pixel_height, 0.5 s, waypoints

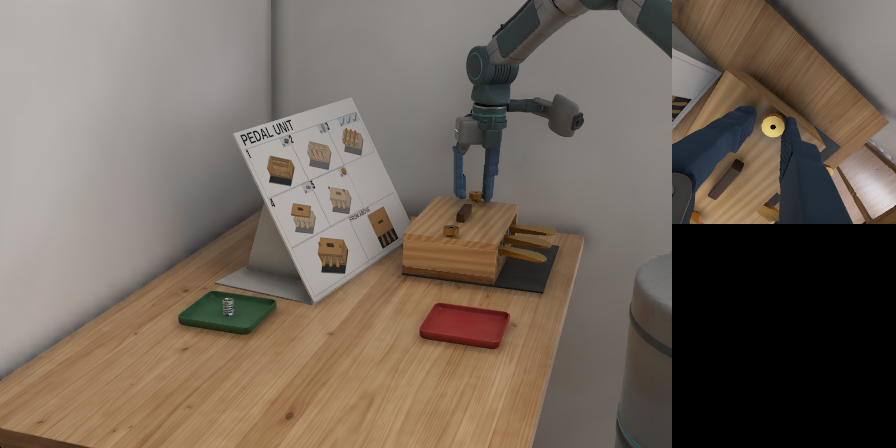R 295 464 1706, 0 100 0, 100 0 6, 36. Base. Camera 561, 1 30 95, 100 -2 0

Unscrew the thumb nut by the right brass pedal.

R482193099500603500500 B500500500
